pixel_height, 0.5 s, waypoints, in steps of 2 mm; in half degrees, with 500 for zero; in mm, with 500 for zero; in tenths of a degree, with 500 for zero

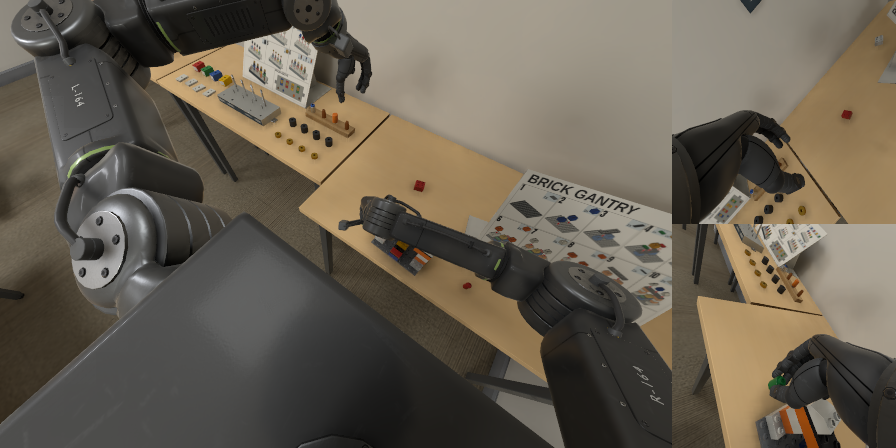R 81 552 313, -1 100 0, 3 0 100, 7, tips 12 27 104, 20 46 106, 5 47 106, -8 33 49, -18 33 44. L 34 291 486, 0 100 0, -74 0 -68, 44, tips 13 -11 105, 20 -67 105, 5 -68 105, -8 -33 55, -18 -33 50. Base. Camera 1423, 0 88 48, 100 0 0

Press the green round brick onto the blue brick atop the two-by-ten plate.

R405216473498493501493t502517494i498490496m500491496r499501499l500501499 L351091566t500500500i500500500r500500500l501500500 B500500500
